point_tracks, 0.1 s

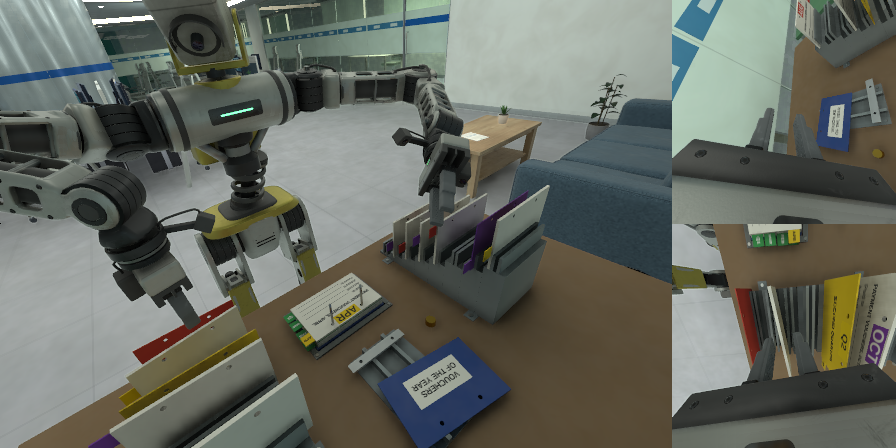R -233 140 466, 17 82 55, 69 30 -66, 26. L 166 -20 471, -21 80 -56, -11 55 83, 28. Base. Camera 544, -11 -84 -54
0: (145.9, 254.0, 0.400)
1: (180.4, 305.4, 0.482)
2: (191.2, 320.1, 0.451)
10: (441.2, 158.9, 0.539)
11: (434.5, 219.2, 0.491)
12: (447.1, 201.1, 0.451)
base: (0.000, 0.000, 0.000)

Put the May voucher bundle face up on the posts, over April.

0: (140.4, 258.4, 0.396)
1: (171.5, 310.6, 0.476)
2: (181.4, 326.9, 0.445)
10: (441.2, 158.8, 0.538)
11: (434.5, 219.1, 0.491)
12: (447.0, 201.0, 0.451)
